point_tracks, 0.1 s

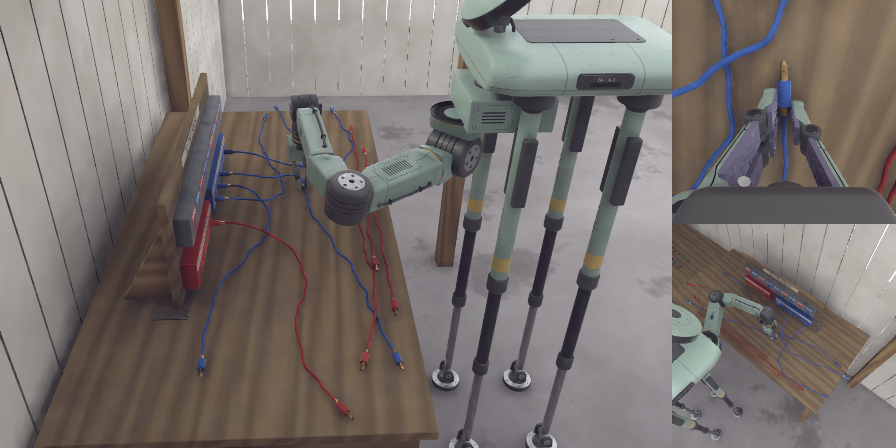R -93 -119 1825, -5 72 69, 98 -10 17, 13. Base. Camera 938, 1 -83 -56
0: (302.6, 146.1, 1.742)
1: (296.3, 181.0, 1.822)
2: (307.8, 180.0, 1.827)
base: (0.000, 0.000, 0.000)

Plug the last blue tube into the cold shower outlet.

0: (302.1, 142.7, 1.737)
1: (297.9, 177.6, 1.817)
2: (305.0, 177.0, 1.821)
